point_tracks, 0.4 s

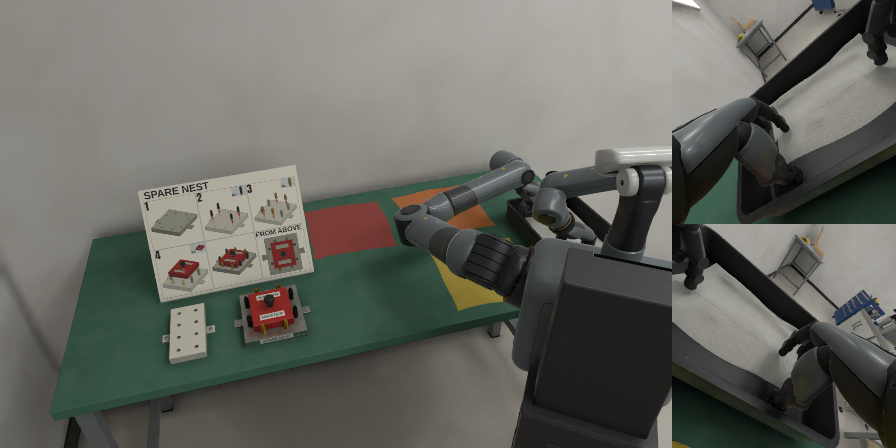R 644 84 1441, 10 80 58, 97 -21 12, 39, tips 17 7 123, 27 82 125, 6 43 75, -13 40 66. L 603 -24 1598, 10 81 58, -97 22 -13, 39, tips 17 -7 123, 27 -82 125, 6 -44 75, -13 -41 66. Base. Camera 1778, -6 -82 -58
0: (577.6, 218.0, 1.371)
1: (560.6, 255.9, 1.437)
2: (580.2, 251.2, 1.444)
3: (0.017, 0.007, 0.123)
4: (0.027, 0.082, 0.125)
5: (0.006, 0.043, 0.075)
6: (-0.013, 0.040, 0.066)
10: (538.6, 181.5, 1.528)
11: (524.6, 217.3, 1.595)
12: (542.6, 213.1, 1.602)
13: (0.017, -0.007, 0.123)
14: (0.027, -0.082, 0.125)
15: (0.006, -0.044, 0.075)
16: (-0.013, -0.041, 0.066)
base: (0.000, 0.000, 0.000)

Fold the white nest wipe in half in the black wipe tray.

0: (580.7, 216.7, 1.371)
1: (563.4, 254.5, 1.438)
2: (582.5, 250.0, 1.445)
3: (0.017, 0.009, 0.124)
6: (-0.013, 0.040, 0.067)
10: (541.7, 180.1, 1.529)
11: (527.6, 215.8, 1.594)
12: (544.8, 212.0, 1.602)
13: (0.017, -0.009, 0.123)
15: (0.006, -0.043, 0.075)
16: (-0.013, -0.040, 0.067)
base: (0.000, 0.000, 0.001)
